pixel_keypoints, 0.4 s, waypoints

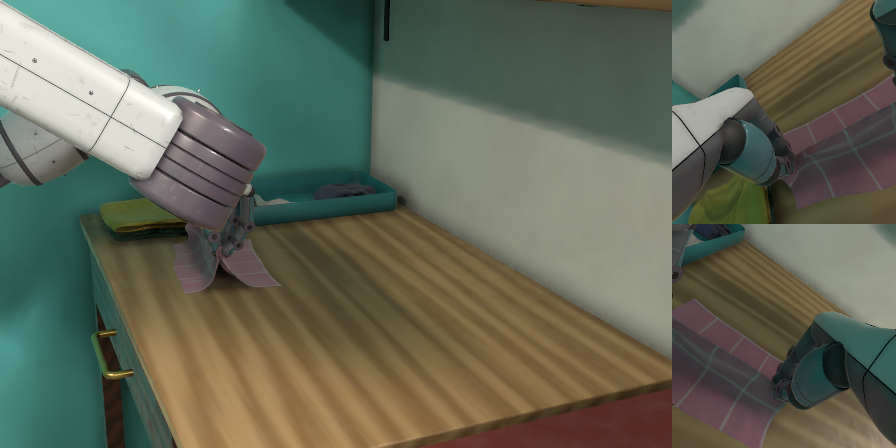R -191 34 1432, -2 95 30, 93 -10 35, 0, tips 22 47 154, 30 61 154, 10 60 155. L -265 -31 1608, -1 95 31, -93 11 -35, 0, tips 21 -48 153, 30 -59 154, 9 -62 156. Base. Camera 543, 1 -95 -30

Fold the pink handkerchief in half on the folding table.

R386430500t504540481i498475487m497488493 L359383500357475500367474500t505462482i498524488m497513492 B500500500
